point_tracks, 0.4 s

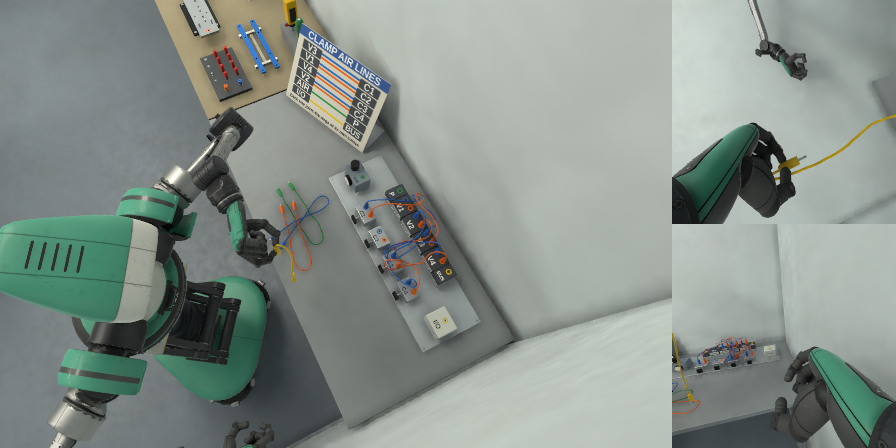R -186 461 1004, 17 -38 91, 98 -2 -19, 13, tips 17 27 107, 17 67 108, 6 43 74, -10 41 66, -22 39 60. L -123 58 935, 92 35 17, 27 -90 35, 1, tips 18 -35 107, 18 -57 109, 6 -45 62, -10 -43 56, -22 -42 51. Base. Camera 1425, 0 -37 -93
0: (235.4, 467.4, 0.895)
1: (248.2, 420.8, 1.007)
2: (261.7, 421.8, 1.001)
3: (0.017, 0.027, 0.107)
4: (0.017, 0.067, 0.108)
5: (0.006, 0.043, 0.074)
6: (-0.010, 0.041, 0.066)
7: (-0.022, 0.039, 0.060)
10: (224.8, 230.4, 0.914)
11: (279.9, 245.3, 0.938)
12: (276.8, 254.0, 0.931)
13: (0.018, -0.035, 0.107)
14: (0.018, -0.057, 0.109)
15: (0.006, -0.045, 0.062)
16: (-0.010, -0.043, 0.056)
17: (-0.022, -0.042, 0.051)
base: (0.000, 0.000, 0.000)

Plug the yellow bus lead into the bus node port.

0: (235.4, 467.6, 0.895)
1: (248.2, 421.0, 1.007)
2: (261.7, 421.9, 1.001)
3: (0.017, 0.026, 0.107)
4: (0.017, 0.067, 0.107)
6: (-0.010, 0.040, 0.066)
10: (224.8, 230.4, 0.914)
11: (279.8, 245.4, 0.938)
12: (276.9, 253.9, 0.931)
13: (0.018, -0.045, 0.102)
14: (0.021, -0.045, 0.102)
15: (0.007, -0.045, 0.062)
base: (0.071, 0.048, -0.062)
